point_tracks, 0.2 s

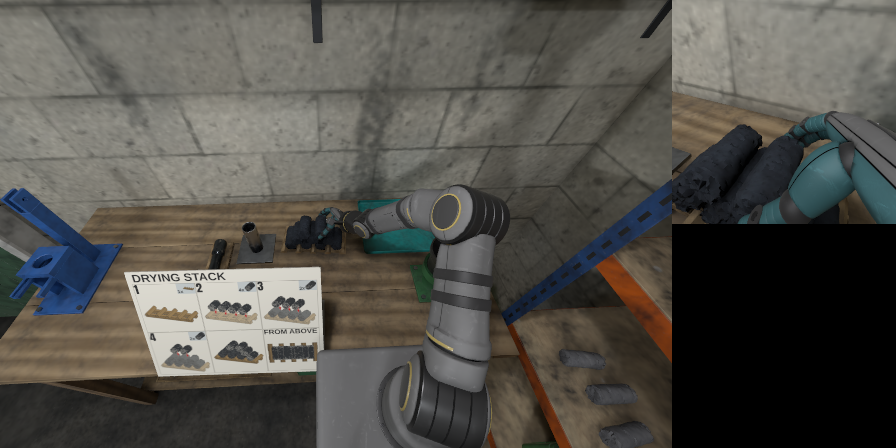R -47 6 860, -65 50 58, -1 -77 64, 79, tips 14 -6 104, 19 86 103, 3 85 105. Base. Head -3 50. Camera 761, 0 -64 -77
0: (345.1, 205.4, 0.790)
1: (320.2, 237.0, 0.828)
2: (321.0, 213.8, 0.892)
3: (0.014, -0.006, 0.104)
4: (0.019, 0.086, 0.103)
5: (0.003, 0.085, 0.105)
base: (0.000, 0.000, 0.000)
head: (-0.051, 0.872)

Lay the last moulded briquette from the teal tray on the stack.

0: (344.9, 205.8, 0.792)
1: (320.2, 235.7, 0.834)
2: (320.9, 215.7, 0.889)
3: (0.014, -0.003, 0.104)
4: (0.019, 0.081, 0.105)
5: (0.003, 0.080, 0.105)
head: (-0.050, 0.871)
